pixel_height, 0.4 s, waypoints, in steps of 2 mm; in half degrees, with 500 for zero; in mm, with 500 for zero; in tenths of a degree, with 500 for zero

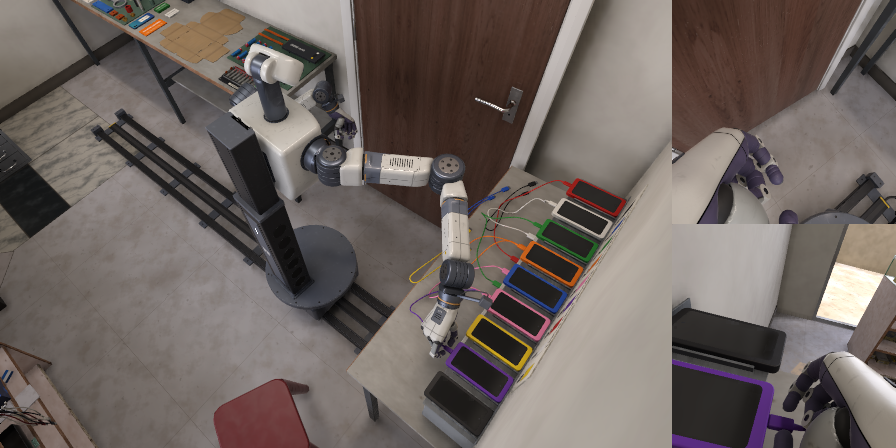R 182 1183 337, 22 90 -37, -76 -8 -65, 8, tips 15 31 106, 18 64 109, 7 45 64, -10 43 57, -22 41 52. L -94 1315 1268, -7 74 -67, -77 -46 -44, 14, tips 17 -26 106, 17 -67 108, 7 -43 74, -10 -40 66, -21 -39 60. Base. Camera 2104, -9 84 54, 99 10 0

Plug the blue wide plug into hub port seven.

R440343465500500500504t502498501i500502499m500500509r500499507l500499505 L345139395500500500501t500501501i500500500m500500500r500500500l501500499 B500500500
